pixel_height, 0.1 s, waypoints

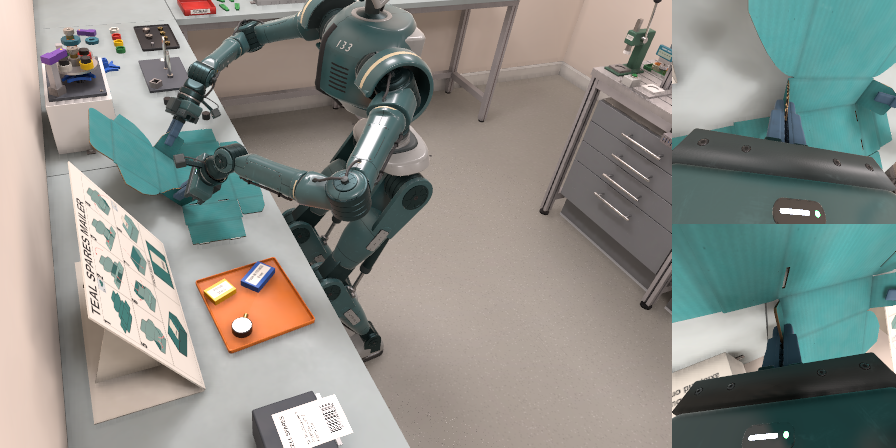R -399 859 1345, -38 69 -61, 63 -29 -72, 2. L -318 859 1109, -67 71 24, 4 -28 96, 2. Base. Camera 915, 5 64 77, 100 -8 0

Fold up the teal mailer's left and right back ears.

R170140051489475516498 L184195050499523519498 B500500500
